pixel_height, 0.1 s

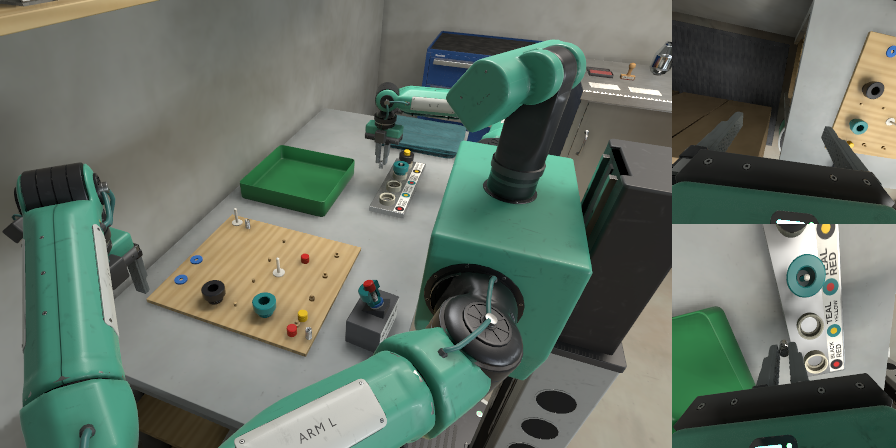R 162 648 1219, 1 100 0, 91 -1 -41, 13. L -324 488 421, -1 100 0, 35 0 94, 110. Camera 767, 1 60 80, 100 -2 0

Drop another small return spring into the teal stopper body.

R393154118500500500495 L112311278
